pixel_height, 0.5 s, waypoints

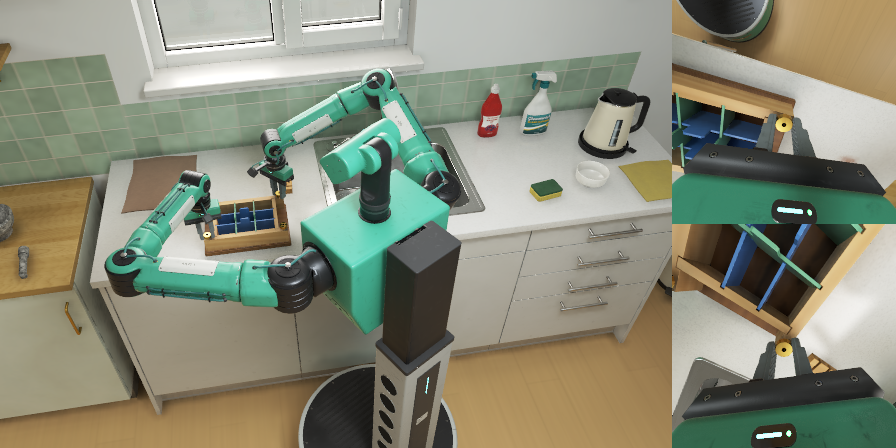R -219 1326 1520, 1 100 1, -80 0 60, 23. L -433 1325 1325, 0 100 -1, -96 0 -27, 23. Base. Camera 1408, -1 70 72, 100 2 0

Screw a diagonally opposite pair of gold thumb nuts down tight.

R278192083501502500510 L206233084500502500510 B500500500
